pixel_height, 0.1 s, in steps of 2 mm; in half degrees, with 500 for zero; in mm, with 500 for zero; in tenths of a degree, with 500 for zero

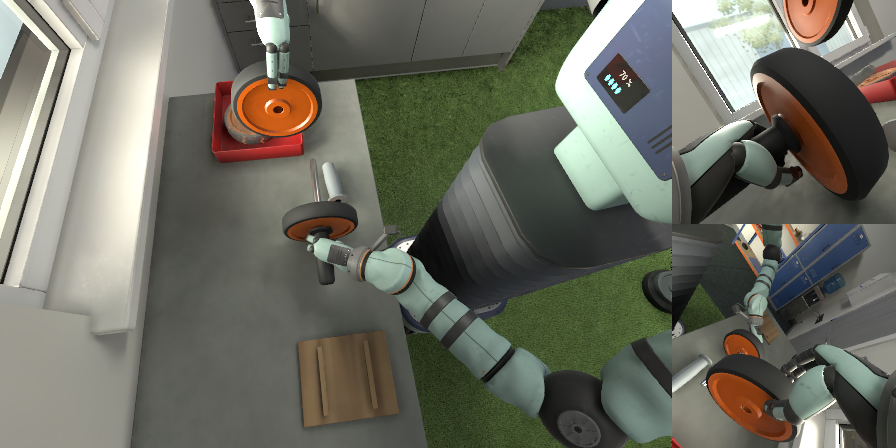R -96 357 407, -18 98 0, 14 2 -99, 27, tips 12 19 104, 18 58 105, 4 59 105. L -48 630 214, -40 83 39, 89 46 -8, 0, tips 16 -29 105, 17 -35 76, 4 -25 65. Base. Camera 1521, -1 92 38, 100 1 0

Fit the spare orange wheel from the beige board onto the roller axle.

R276077564501500501485t501519494i499487496m500492498 L307243451500500500501t500497500i500501499m501498491 B500500500
